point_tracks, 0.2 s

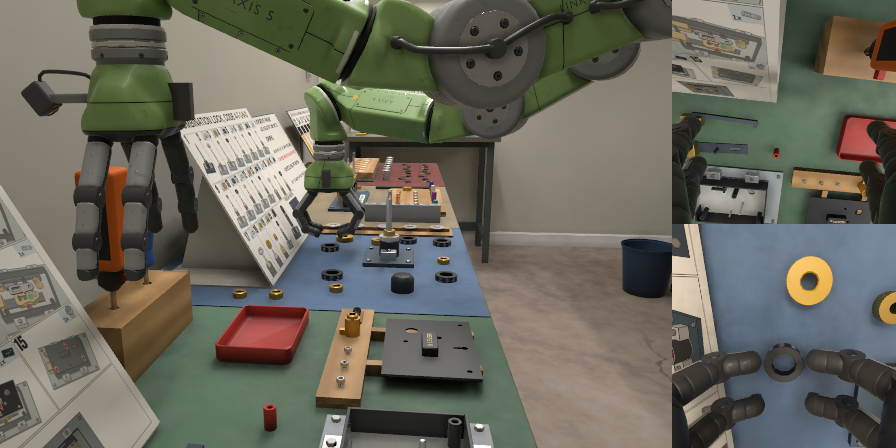R -12 23 1123, 1 97 23, 99 2 -12, 30, tips 18 -23 130, 18 23 131, -18 23 131, -18 -23 130. L -168 13 513, 1 97 23, 4 -23 97, 126, tips 18 74 147, 18 -74 147, -18 -74 147, -18 74 147. Base. Camera 306, -1 -97 -23
0: (328.2, 173.5, 1.096)
1: (316.2, 234.7, 1.126)
2: (341.8, 235.2, 1.120)
3: (0.018, -0.023, 0.130)
4: (0.018, 0.023, 0.131)
5: (-0.018, 0.023, 0.131)
6: (-0.018, -0.023, 0.130)
10: (133.1, 99.3, 0.486)
11: (170.8, 219.5, 0.584)
12: (110.8, 262.1, 0.442)
13: (0.018, 0.074, 0.147)
14: (0.018, -0.074, 0.147)
15: (-0.018, -0.074, 0.147)
16: (-0.018, 0.074, 0.147)
base: (0.000, 0.000, 0.000)

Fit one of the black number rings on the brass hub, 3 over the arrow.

0: (328.7, 181.9, 1.101)
1: (316.8, 242.7, 1.131)
2: (342.2, 243.2, 1.125)
3: (0.018, -0.023, 0.131)
6: (-0.018, -0.023, 0.131)
10: (132.8, 99.4, 0.486)
11: (170.6, 219.6, 0.584)
12: (110.4, 262.1, 0.442)
